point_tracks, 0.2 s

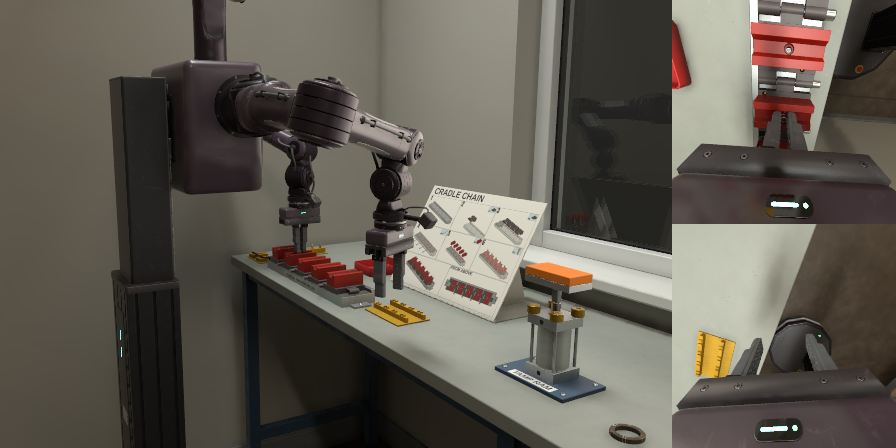R 106 125 1257, 0 99 17, -58 14 -81, 59. L -104 69 1830, 0 98 17, -88 8 -47, 8. Base. Camera 471, 0 -98 -17
0: (389.4, 226.6, 1.237)
1: (398.3, 281.8, 1.289)
2: (377.9, 290.5, 1.225)
10: (298.7, 206.0, 1.809)
11: (294.6, 247.5, 1.823)
12: (303.5, 246.5, 1.836)
base: (0.000, 0.000, 0.000)

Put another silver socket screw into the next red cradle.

10: (298.8, 207.4, 1.809)
11: (296.1, 248.7, 1.825)
12: (302.3, 248.0, 1.835)
